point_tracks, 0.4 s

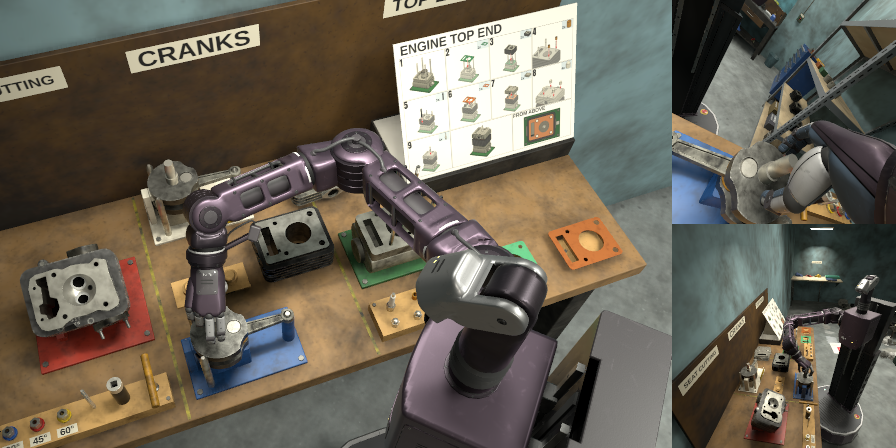R -203 164 1149, -9 61 79, 7 80 -60, 50, tips 13 8 104, 20 71 105, 5 70 105, -8 34 56, -18 33 50. Base. Camera 1210, 4 -56 -83
0: (212.3, 281.5, 1.054)
1: (216.9, 301.6, 1.170)
2: (215.4, 337.5, 1.128)
3: (0.013, 0.008, 0.104)
4: (0.020, 0.071, 0.105)
5: (0.005, 0.070, 0.105)
6: (-0.008, 0.034, 0.056)
7: (-0.018, 0.033, 0.050)
base: (0.000, 0.000, 0.000)

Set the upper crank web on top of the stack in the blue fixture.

0: (223.2, 313.5, 0.984)
1: (227.0, 331.5, 1.100)
2: (225.8, 370.8, 1.058)
7: (-0.017, 0.033, 0.050)
